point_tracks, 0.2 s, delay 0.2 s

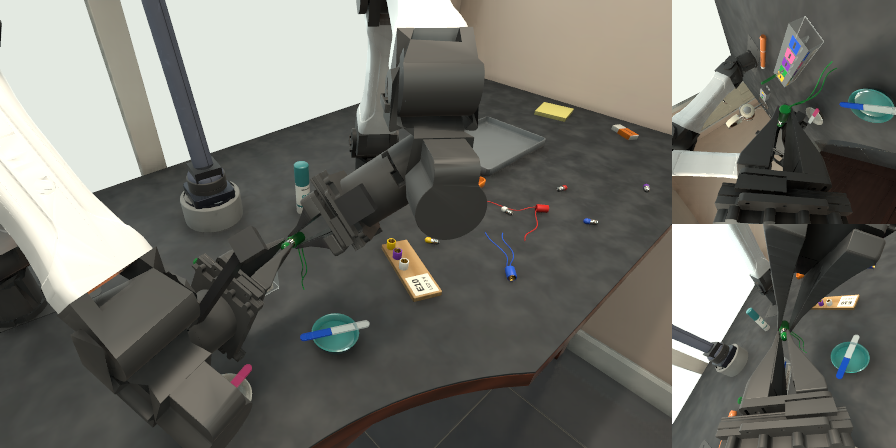R -62 28 474, 48 -35 80, 78 59 -21, 9. L -42 15 501, -81 50 29, 54 84 4, 13. Camera 447, 0 -79 -61
0: (201.7, 301.4, 0.378)
1: (270.6, 240.3, 0.477)
2: (289.7, 255.5, 0.471)
10: (385.1, 182.1, 0.466)
11: (307.0, 247.5, 0.502)
12: (292.0, 224.3, 0.500)

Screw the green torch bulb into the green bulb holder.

0: (201.6, 301.3, 0.378)
1: (267.2, 237.0, 0.478)
2: (293.1, 258.9, 0.470)
10: (385.1, 182.2, 0.466)
11: (304.7, 244.1, 0.501)
12: (294.3, 227.8, 0.500)
